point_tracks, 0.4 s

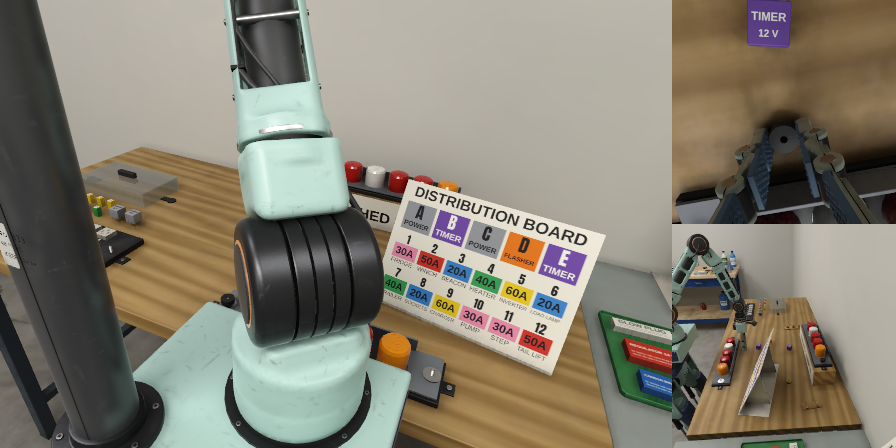R -89 135 826, -8 87 49, 95 21 -23, 24. Base. Camera 558, 8 -87 -49
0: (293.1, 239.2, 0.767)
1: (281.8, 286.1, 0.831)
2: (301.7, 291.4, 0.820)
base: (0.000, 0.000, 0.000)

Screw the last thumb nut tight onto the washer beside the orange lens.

0: (296.6, 215.8, 0.738)
1: (285.6, 266.8, 0.800)
2: (304.3, 271.3, 0.792)
